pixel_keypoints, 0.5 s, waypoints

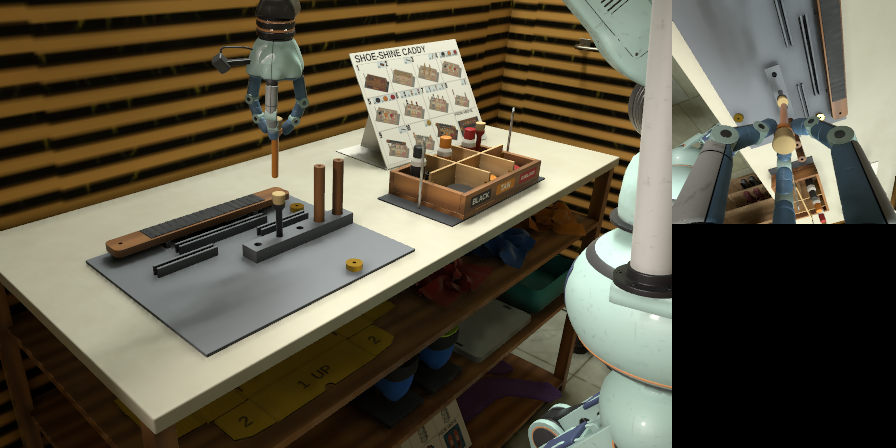R -101 -161 1020, -5 86 50, 5 -50 86, 19, tips 0 -18 146, 15 9 146, -15 9 146. Base. Camera 527, 2 -90 -43

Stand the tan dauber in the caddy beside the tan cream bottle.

R509195587507300586500295569t500507497i491495495m510495495
